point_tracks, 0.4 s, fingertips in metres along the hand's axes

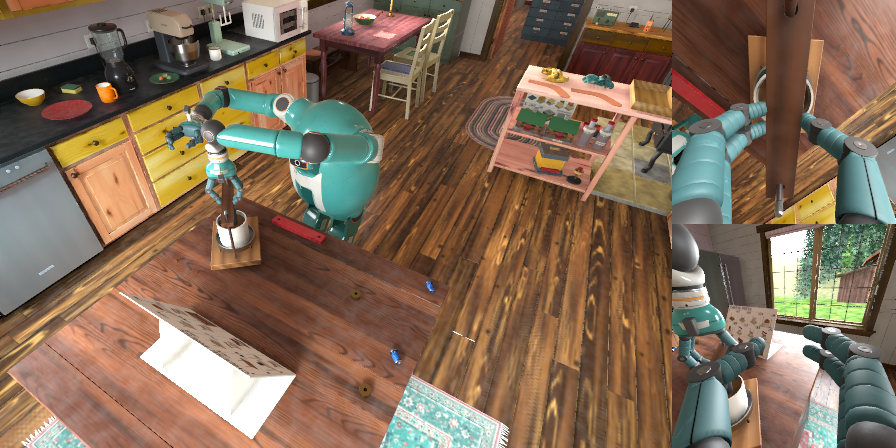R -525 -269 1237, -5 66 -75, -100 -7 0, 40, tips 0 -29 146, 12 28 147, -12 28 147. L -362 -82 1216, -1 81 59, -98 12 -17, 31, tips 0 24 145, 12 -24 145, -12 -24 145. Base. Camera 1898, 3 -74 -67
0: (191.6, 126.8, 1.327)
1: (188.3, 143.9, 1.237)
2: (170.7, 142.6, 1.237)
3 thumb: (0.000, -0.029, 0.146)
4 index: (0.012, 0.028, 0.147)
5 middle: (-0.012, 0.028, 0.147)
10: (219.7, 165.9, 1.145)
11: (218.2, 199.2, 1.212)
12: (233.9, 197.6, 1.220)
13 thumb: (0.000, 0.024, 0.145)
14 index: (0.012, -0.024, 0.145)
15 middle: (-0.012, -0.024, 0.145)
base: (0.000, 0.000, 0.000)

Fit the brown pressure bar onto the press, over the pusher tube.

0: (191.6, 126.8, 1.327)
1: (188.4, 143.9, 1.237)
2: (170.6, 142.6, 1.237)
10: (220.9, 173.1, 1.163)
11: (221.6, 205.3, 1.231)
12: (232.6, 204.1, 1.237)
13 thumb: (0.000, -0.007, 0.131)
14 index: (0.012, 0.003, 0.134)
15 middle: (-0.012, 0.003, 0.134)
